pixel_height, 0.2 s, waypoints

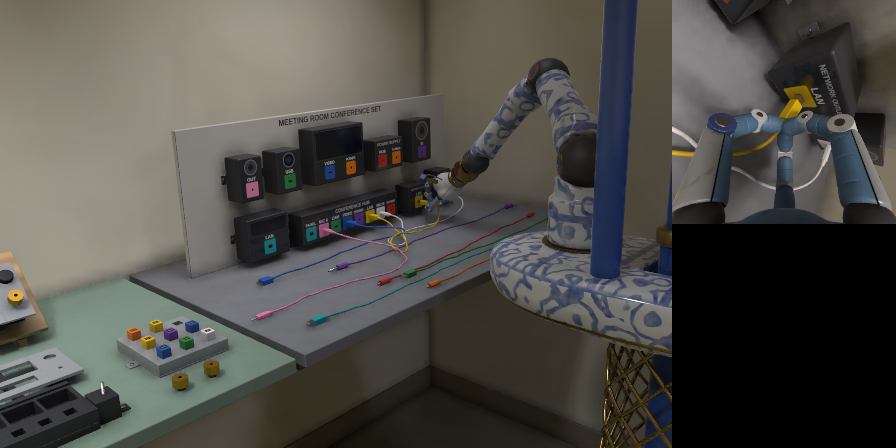R 266 481 1971, -43 62 66, 49 -45 74, 1, tips 0 -10 133, 5 3 130, -8 6 133. Base. Camera 526, -1 26 97, 100 5 0

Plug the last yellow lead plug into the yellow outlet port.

R428202044499499501499t500511492i490495492m513491489 B500500500
